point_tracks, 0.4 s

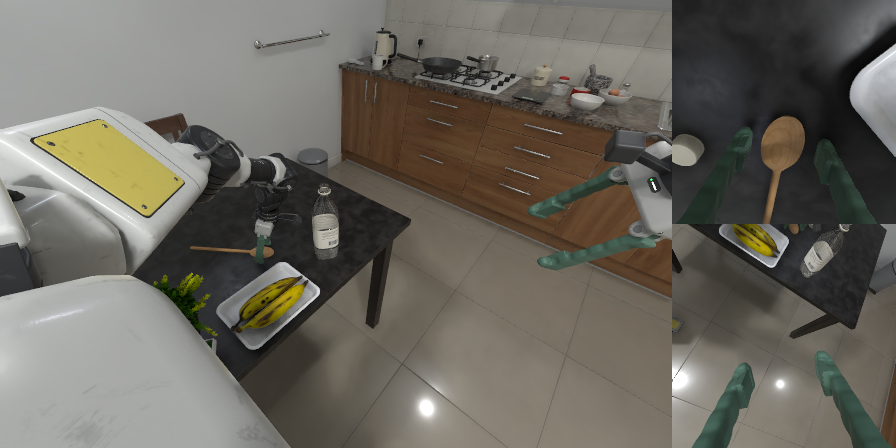R 321 17 445, -32 38 87, 11 -89 43, 70. L -249 88 999, -26 72 65, -10 65 -76, 72. Head 42 41. Camera 744, 0 -76 -66
0: (645.7, 197.8, 0.341)
1: (553.8, 262.2, 0.425)
2: (541.7, 208.1, 0.464)
10: (265.3, 223.6, 0.922)
11: (257.7, 258.9, 0.965)
12: (265.3, 239.6, 1.034)
head: (0.734, 0.714)

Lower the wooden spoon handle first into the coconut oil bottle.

0: (645.7, 197.8, 0.341)
1: (553.8, 262.2, 0.425)
2: (541.8, 208.1, 0.464)
10: (265.3, 225.2, 0.925)
11: (257.8, 260.2, 0.969)
12: (265.4, 240.8, 1.038)
